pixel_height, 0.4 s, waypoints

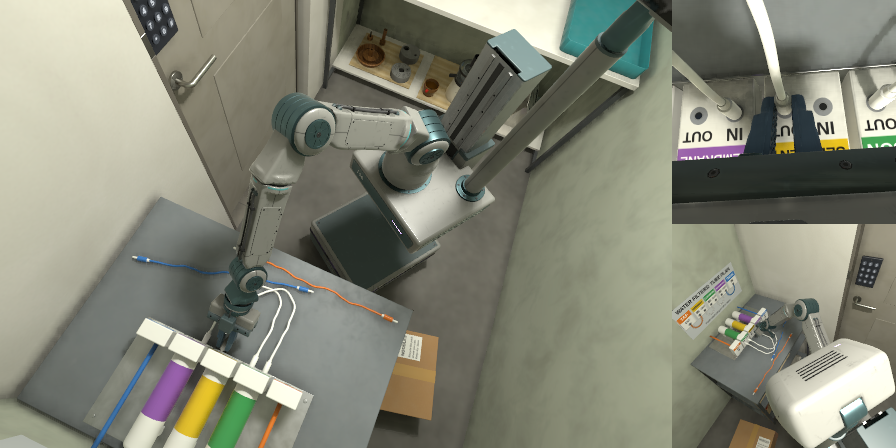R -188 956 43, -29 71 -64, 91 1 -41, 13. Base. Camera 1004, 9 93 36, 100 -10 0

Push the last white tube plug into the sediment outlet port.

R221348050499500501487 B500500500
